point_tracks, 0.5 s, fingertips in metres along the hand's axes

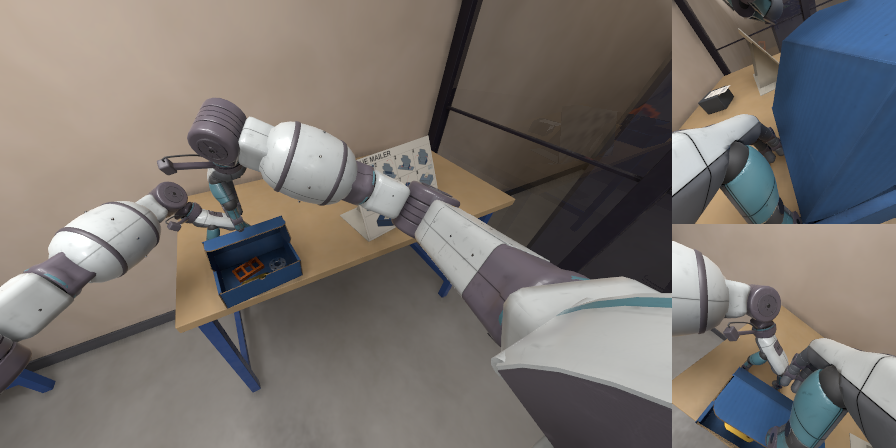R -259 -18 620, 9 84 54, -50 -43 75, 64, tips 22 16 153, 30 100 154, 5 100 154. L -342 89 818, 8 84 54, -84 35 -42, 93, tips 21 -1 153, 30 -115 154, 6 -114 155. Base. Head -25 42. Camera 663, 0 -74 -67
0: (217.5, 171.6, 0.555)
1: (237.5, 223.0, 0.588)
2: (231.2, 209.6, 0.652)
3 thumb: (0.022, 0.016, 0.153)
4 index: (0.030, 0.100, 0.154)
5 middle: (0.005, 0.100, 0.154)
10: (222.1, 219.1, 0.753)
11: (216.6, 255.9, 0.794)
12: (250.5, 242.7, 0.841)
13 thumb: (0.021, -0.001, 0.153)
14 index: (0.030, -0.115, 0.154)
15 middle: (0.006, -0.114, 0.155)
base: (0.000, 0.000, 0.000)
head: (-0.436, 0.732)

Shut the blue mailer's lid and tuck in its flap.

0: (227.8, 197.5, 0.579)
1: (245.8, 245.7, 0.616)
2: (238.7, 227.9, 0.682)
3 thumb: (0.021, 0.012, 0.153)
4 index: (0.030, 0.103, 0.154)
5 middle: (0.005, 0.104, 0.154)
10: (222.2, 219.3, 0.753)
11: (216.8, 256.1, 0.794)
12: (250.5, 242.9, 0.841)
